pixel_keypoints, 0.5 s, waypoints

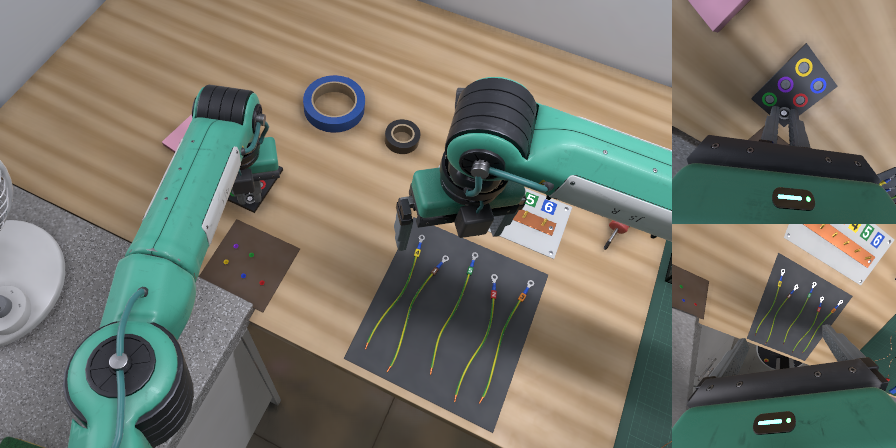R 140 10 694, 0 46 89, 99 -14 8, 110. L -144 -48 926, 0 46 89, 99 -14 8, 15. Camera 819, 0 -46 -89

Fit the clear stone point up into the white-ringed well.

R632435500 L397362445428427452389435450
